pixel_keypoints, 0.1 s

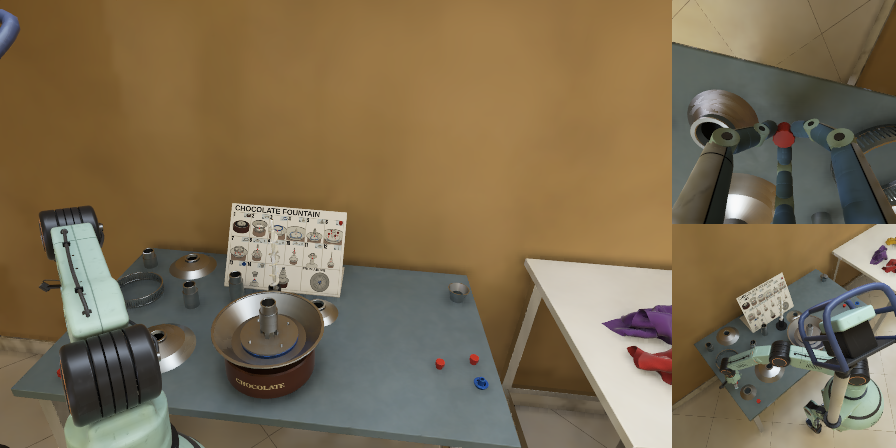R -757 280 1256, -4 88 47, 39 -42 82, 20, tips 0 -17 147, 15 9 146, -17 11 146. Base. Camera 913, 4 -88 -47

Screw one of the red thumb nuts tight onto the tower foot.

R253584482259637487266629478t500512495i487493492m515489491 B500500500
